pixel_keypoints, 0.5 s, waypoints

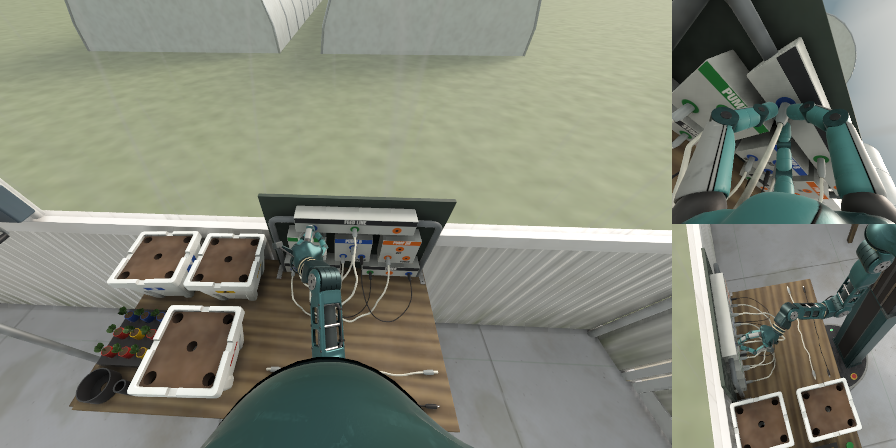R -78 31 770, 4 -57 82, 87 -38 -31, 16, tips 0 -17 151, 11 6 150, -16 9 152. Base. Camera 1694, 0 -67 -74

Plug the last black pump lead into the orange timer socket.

R468560417465529438477519439t500498501i506503502m499500500 B500500500
